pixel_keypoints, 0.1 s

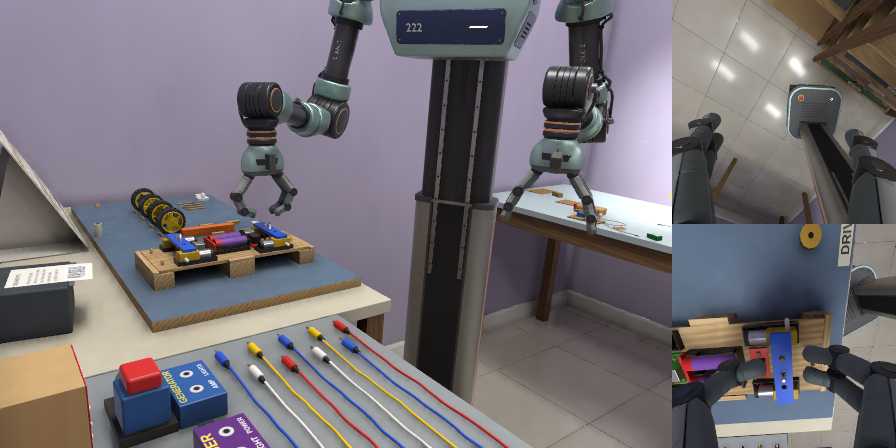R -149 -17 1085, 0 97 25, 83 -14 53, 35, tips 0 -27 130, 12 25 131, -12 26 131. L 390 -10 962, -4 96 26, -89 -15 42, 126, tips 0 75 145, 12 -74 147, -12 -74 147. Base. Camera 379, 4 -96 -27

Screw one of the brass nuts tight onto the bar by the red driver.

R424386521415471523436468519t500500500i500500500m500501500 L719394500669482500753500500 B500500500
